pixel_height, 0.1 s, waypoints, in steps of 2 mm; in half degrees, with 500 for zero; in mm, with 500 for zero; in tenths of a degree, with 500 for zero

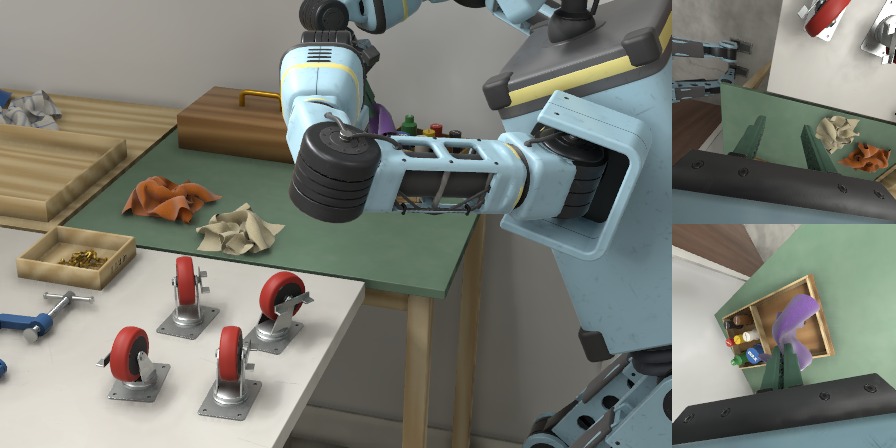R 70 730 1969, 42 90 15, -51 37 -78, 3. L -2 694 1573, 4 99 17, -96 -1 27, 50. Base. Camera 1748, 0 44 90, 100 -1 0

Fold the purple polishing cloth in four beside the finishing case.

R384098509504503494497 L331177526500500500500 B500500500
